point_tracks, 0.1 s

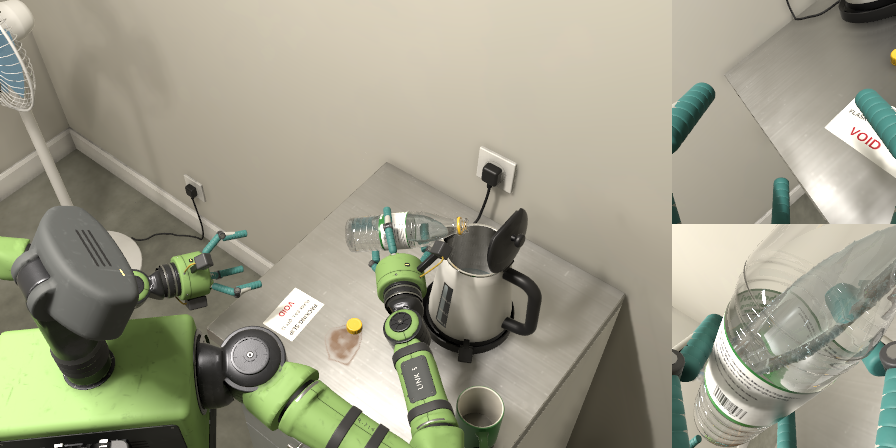R 105 10 1454, -4 -72 69, 98 12 18, 87. L -164 72 1558, 90 -20 40, 42 68 -60, 102. Camera 1340, -4 -65 -76
0: (399.8, 280.3, 1.371)
1: (364.5, 224.9, 1.444)
2: (422.5, 231.9, 1.463)
10: (188.8, 274.9, 1.510)
11: (260.9, 283.8, 1.521)
12: (238.3, 238.8, 1.595)

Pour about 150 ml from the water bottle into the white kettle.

0: (397.6, 279.9, 1.371)
1: (365.6, 222.1, 1.439)
2: (416.4, 232.3, 1.465)
10: (188.4, 274.9, 1.510)
11: (260.6, 283.7, 1.520)
12: (238.0, 238.8, 1.594)
